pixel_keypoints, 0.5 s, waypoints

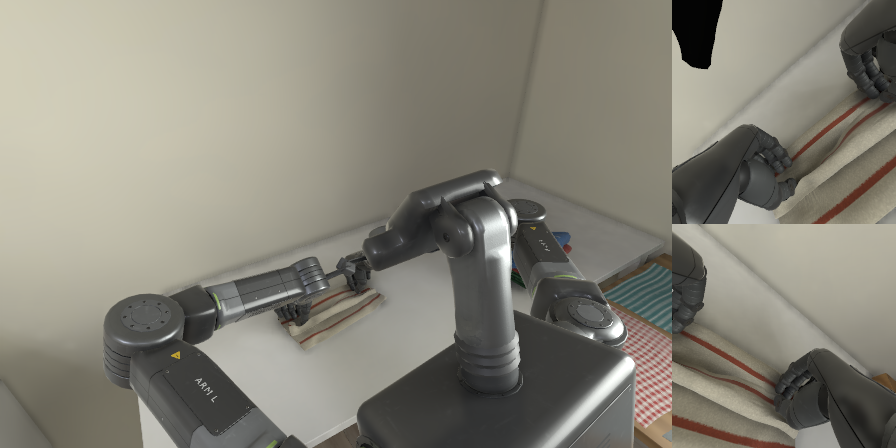R 55 168 999, 4 85 53, -49 -44 75, 0, tips 16 42 122, 21 57 124, 4 57 124, -13 56 122, -28 58 109. L -86 222 919, 3 85 52, 48 45 -75, 14, tips 15 -32 124, 21 -61 125, 4 -61 125, -12 -62 122, -28 -64 109. Base. Camera 675, -5 -86 -51

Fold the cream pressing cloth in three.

R520540499525603489516588509t499478504i500518503m500516503r500514503l498513502 L460579499469647490460626508t501514500i500488500m499484500r500491500l500490500 B500500500
